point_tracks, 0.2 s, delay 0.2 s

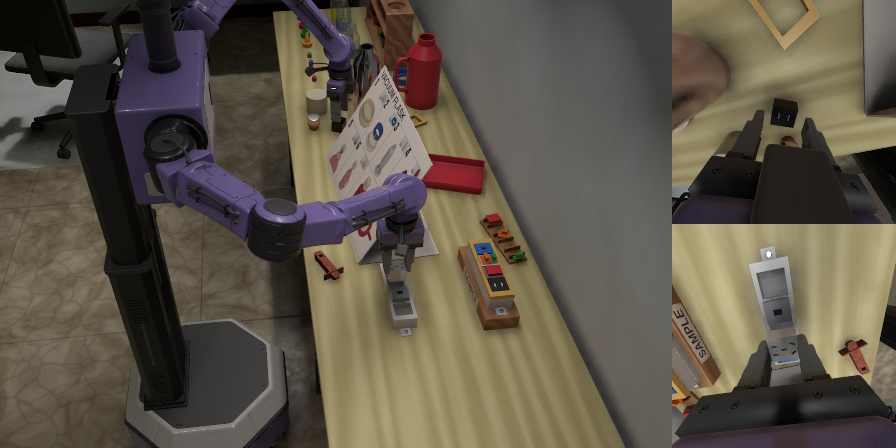R 137 92 1536, -1 74 67, -99 8 -10, 38. L 11 -336 2059, 0 75 66, -34 63 -70, 55. Base. Camera 1185, 0 -75 -67
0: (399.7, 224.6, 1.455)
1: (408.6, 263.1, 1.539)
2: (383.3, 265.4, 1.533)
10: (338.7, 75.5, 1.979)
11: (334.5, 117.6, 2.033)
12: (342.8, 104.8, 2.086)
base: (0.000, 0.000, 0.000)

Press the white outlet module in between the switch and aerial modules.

0: (399.9, 226.7, 1.459)
1: (400.9, 265.8, 1.541)
2: (392.2, 266.6, 1.539)
10: (338.5, 75.4, 1.979)
11: (334.3, 117.5, 2.033)
12: (342.6, 104.7, 2.085)
